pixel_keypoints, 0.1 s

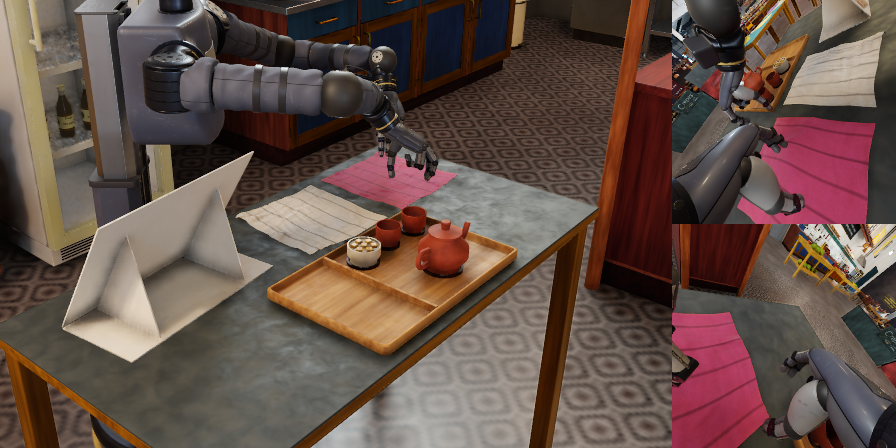R 179 -123 2019, 0 89 45, 100 3 -5, 70, tips 15 4 124, 23 89 126, 6 89 125, -10 40 66, -21 39 59. L 120 -206 2169, 0 89 46, -11 -45 88, 70, tips 15 -5 125, 23 -90 126, 6 -89 125, -10 -40 66, -21 -39 59. Base. Camera 1710, 0 -89 -46

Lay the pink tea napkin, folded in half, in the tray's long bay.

R578352508557421505596419512t500500500i500500500m500500500r500500501l500500500 L542317505540371507540392504t500500500i500500500m500500500r500500500l500500501 B500500500
